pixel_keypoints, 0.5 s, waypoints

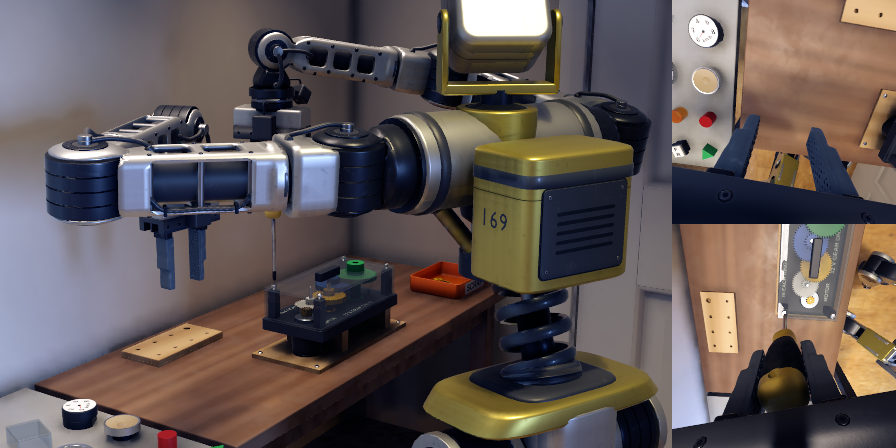R -98 -61 1606, -1 97 24, 96 8 -28, 33. L -215 72 1448, 0 97 24, 60 -19 78, 46. Base. Camera 600, 0 -97 -24

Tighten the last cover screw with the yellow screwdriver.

R435333502422447496449448507 L344451500 B500500500
